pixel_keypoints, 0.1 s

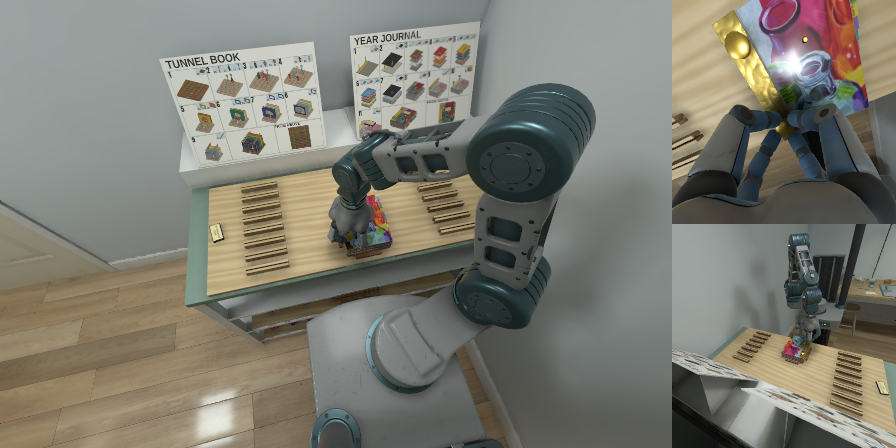R 38 32 749, 0 53 85, 53 72 -45, 20, tips 0 -18 157, 20 0 157, 0 21 157, -19 0 157. Base. Head -10 58. Camera 738, 0 -53 -85

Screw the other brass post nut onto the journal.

R515480499511511495516522504t500508496i489503494m500486493r510503496 B500500500
